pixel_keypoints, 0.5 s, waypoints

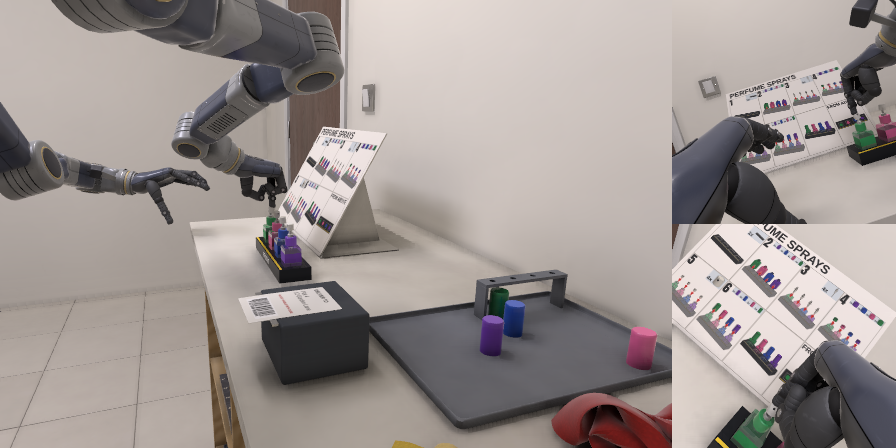R -144 -45 1022, 21 84 49, 77 -45 44, 0, tips 22 44 80, 17 49 125, 6 44 74, -10 40 66, -22 39 60. L -366 -53 1129, 73 69 1, -68 72 -16, 96, tips 15 12 123, 21 -106 124, 4 -106 125, -13 -107 122, -28 -104 102. Base. Camera 1149, 1 -97 -24

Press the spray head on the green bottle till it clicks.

R419401502431478501438472501t500500501i500500500m500500500r500500500l500500500 L315416501334492501368442501t500500500 B500500500
